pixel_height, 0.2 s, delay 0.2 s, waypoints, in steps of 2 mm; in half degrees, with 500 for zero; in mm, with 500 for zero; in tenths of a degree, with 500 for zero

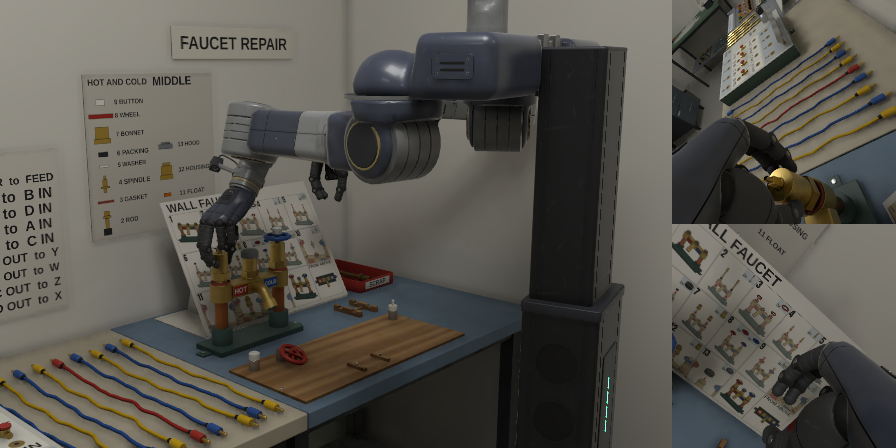R -14 288 1709, 0 100 0, -78 0 62, 28, tips 15 25 124, 23 68 125, 6 68 125, -10 40 66, -21 39 59. L -224 377 1490, 0 100 0, 58 0 81, 23, tips 15 -27 124, 24 -65 125, 6 -66 125, -10 -40 61, -21 -40 55. Base. Camera 1380, 0 20 98, 100 0 0

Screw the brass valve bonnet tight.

R329193546501500500499t500500500i500500500r500500499l500500499 L219257502500505500486t502477492i498512496m500511496r500500498l500500498 B500500500
